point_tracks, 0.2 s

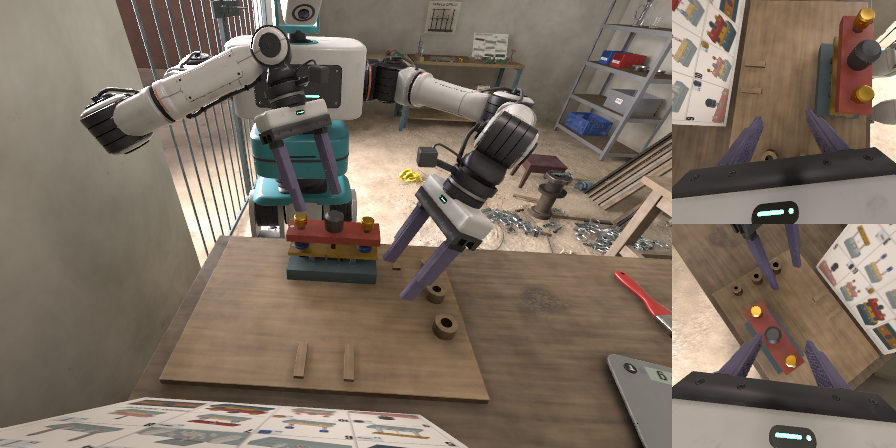R -35 -53 589, 28 92 29, -71 40 -57, 80. L 111 85 535, -45 76 47, -19 -59 79, 80. Base. Camera 1390, 3 -80 -60
0: (297.3, 132.4, 0.554)
1: (335.6, 186.5, 0.618)
2: (296.4, 204.7, 0.560)
10: (441.2, 219.1, 0.479)
11: (389.8, 253.0, 0.574)
12: (410.0, 294.4, 0.495)
base: (0.000, 0.000, 0.000)

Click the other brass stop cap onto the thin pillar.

0: (271.3, 125.4, 0.544)
1: (311.9, 181.1, 0.611)
2: (269.8, 199.1, 0.553)
10: (441.1, 219.0, 0.479)
11: (389.8, 253.0, 0.574)
12: (410.0, 294.4, 0.495)
